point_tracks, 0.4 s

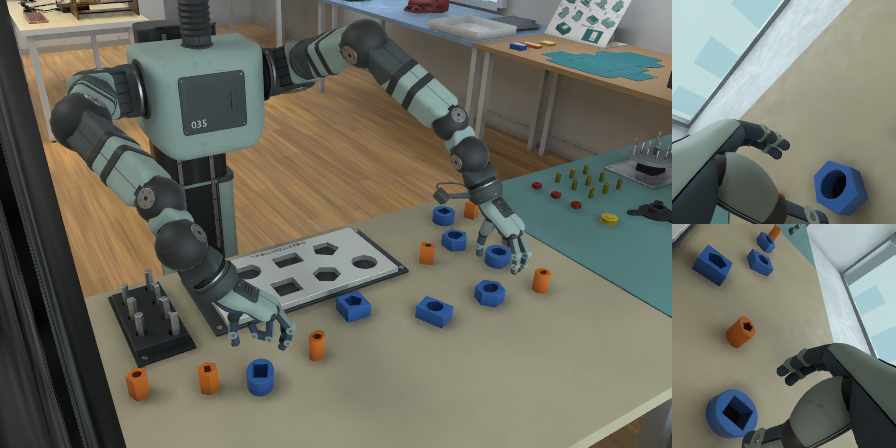R -117 178 930, -2 87 49, 100 2 0, 59, tips 12 3 105, 20 75 106, 5 75 105, -8 34 56. L 304 66 1141, -1 87 49, -70 -36 61, 66, tips 13 0 105, 19 -78 105, 5 -79 105, -8 -34 56. Base. Camera 698, 1 -87 -49
0: (254.3, 274.1, 0.871)
1: (232.5, 338.6, 0.930)
2: (284.0, 339.5, 0.930)
3: (0.012, 0.003, 0.105)
4: (0.020, 0.075, 0.106)
5: (0.005, 0.075, 0.105)
6: (-0.008, 0.034, 0.056)
10: (506.5, 201.6, 1.081)
11: (477.6, 249.5, 1.167)
12: (517.2, 267.5, 1.114)
13: (0.013, 0.000, 0.105)
14: (0.019, -0.078, 0.105)
15: (0.005, -0.079, 0.105)
16: (-0.008, -0.034, 0.056)
base: (0.000, 0.000, 0.000)

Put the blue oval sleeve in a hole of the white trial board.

0: (255.2, 284.5, 0.881)
1: (233.3, 349.1, 0.937)
2: (285.0, 348.1, 0.941)
3: (0.013, 0.003, 0.104)
4: (0.020, 0.075, 0.105)
6: (-0.009, 0.034, 0.056)
10: (503.9, 210.6, 1.090)
11: (475.9, 257.7, 1.176)
12: (515.3, 275.4, 1.123)
14: (0.020, -0.078, 0.105)
